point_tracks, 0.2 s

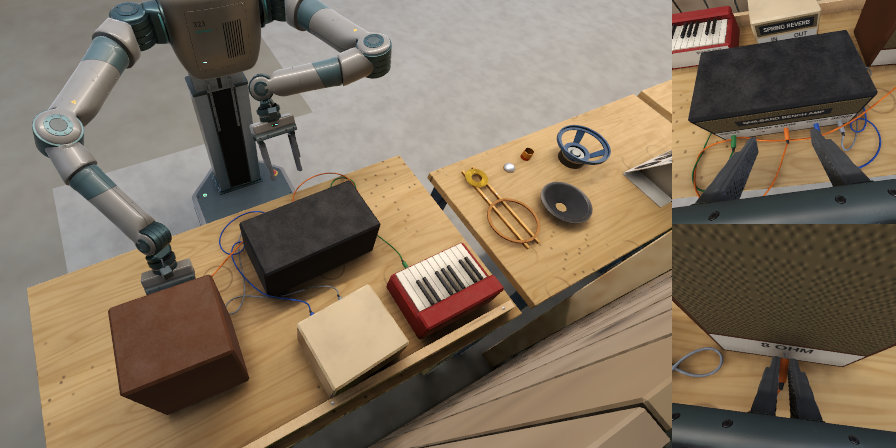R -432 266 1115, 16 88 44, -91 30 -28, 13. L -158 -165 1223, 21 87 44, -87 37 -32, 80. Base. Camera 1168, 8 -54 -84
0: (170.5, 281.5, 1.062)
1: (190.8, 313.4, 1.120)
2: (178.9, 317.7, 1.111)
10: (274.3, 133.5, 1.170)
11: (270.2, 175.8, 1.207)
12: (299.2, 165.5, 1.238)
base: (0.000, 0.000, 0.000)

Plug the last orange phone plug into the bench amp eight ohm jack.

0: (171.3, 284.4, 1.059)
1: (189.4, 317.7, 1.112)
2: (182.2, 320.3, 1.106)
10: (274.4, 133.5, 1.170)
11: (270.4, 175.8, 1.207)
12: (299.3, 165.6, 1.239)
